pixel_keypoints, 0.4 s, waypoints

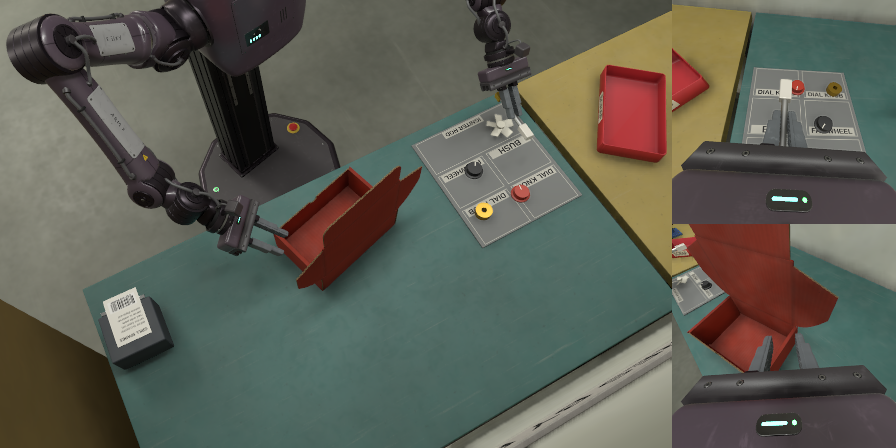R -119 38 1208, 81 37 45, -19 89 -41, 32. L 431 -270 1395, 33 90 28, -90 39 -17, 10. Base. Camera 2078, -2 -42 -91

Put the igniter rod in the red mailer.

R389496500442511500437544500 L661259497670335497678329496 B469420502
